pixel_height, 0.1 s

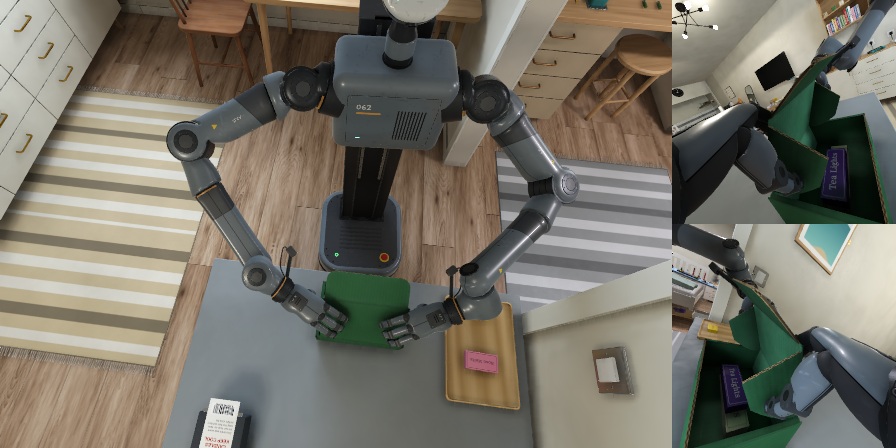R -3 927 164, 51 86 -12, 64 -46 -62, 66, tips 17 6 124, 27 89 125, 6 88 125, -16 88 121. L 165 927 141, -52 86 -1, 77 47 44, 65, tips 17 -6 123, 27 -88 125, 6 -88 125, -16 -87 121. Base. Camera 1073, 1 91 41, 100 -1 0

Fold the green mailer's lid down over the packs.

R329310129483500502485t500502500i500498500m500500500r500499500 L396320131484500501497t500497501i500500500m500501501r500499500 B500500500
